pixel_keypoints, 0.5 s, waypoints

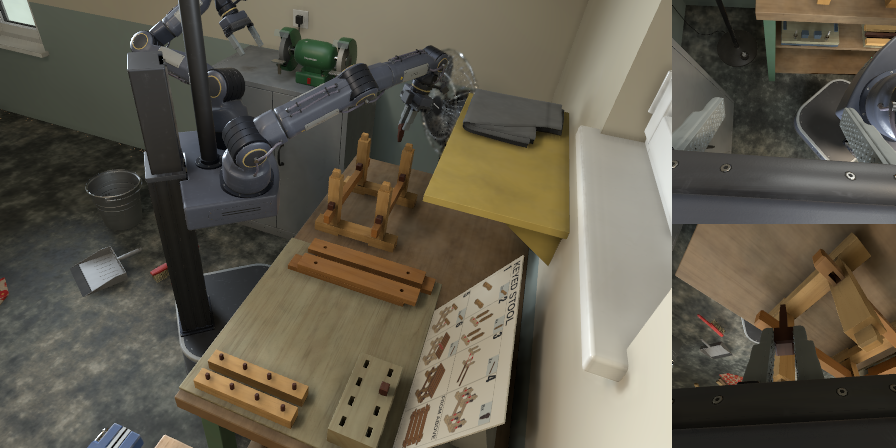R 228 -331 1528, -31 77 55, 41 63 -66, 17. L -309 -639 1660, 51 81 30, -43 54 -72, 110. Base. Camera 928, 5 -78 -62

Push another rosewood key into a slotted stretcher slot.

R584321520571373504577375516 L395189500 B500500500
